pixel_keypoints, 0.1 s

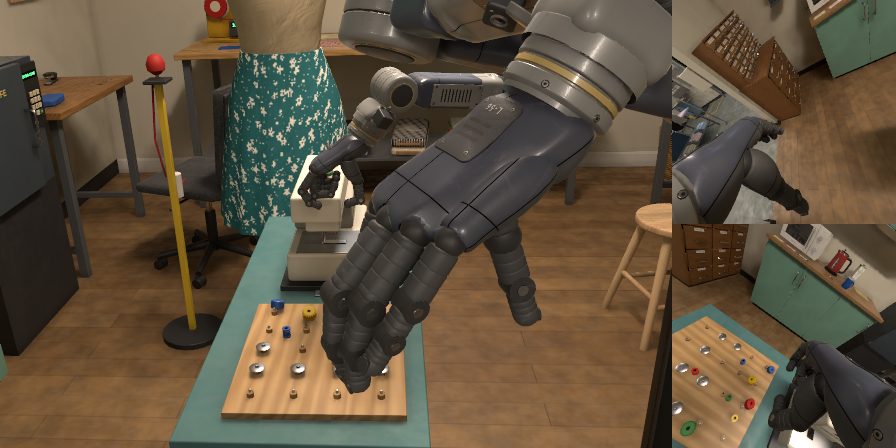R -5 -24 1198, 4 96 26, -100 4 0, 24, tips 17 20 106, 16 74 108, 6 44 74, -10 40 66, -22 39 59. L 60 60 391, 4 92 39, 95 -16 27, 96, tips 15 12 123, 21 -106 124, 4 -106 125, -13 -107 122, -28 -104 102. Base. Camera 661, -4 -92 -39

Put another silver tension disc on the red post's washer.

R495419481513518482484520480t500499500i500500500m500500500r500500500l500500499 L605353500686623500507682500
